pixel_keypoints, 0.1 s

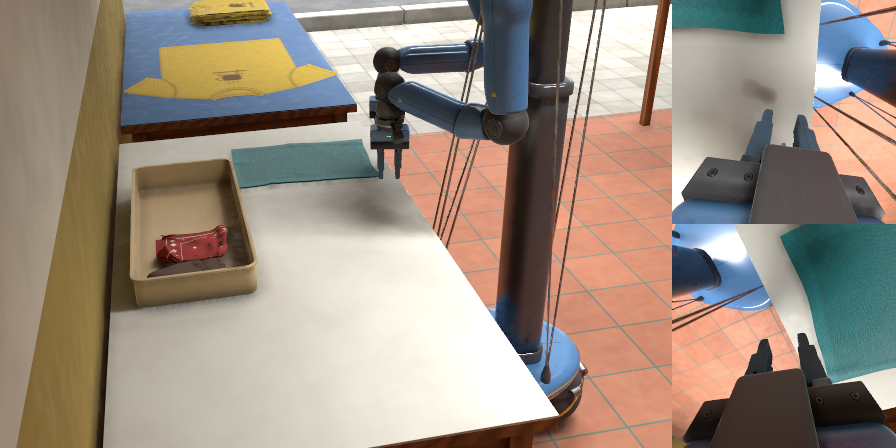R 139 -230 2249, 2 88 47, -100 1 3, 36. L 134 -129 2060, 2 88 47, 100 -1 -3, 30. Base. Camera 909, -2 -88 -47

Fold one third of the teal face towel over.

R550312500559374500539374500 L552356500562422500542422500 B507450530
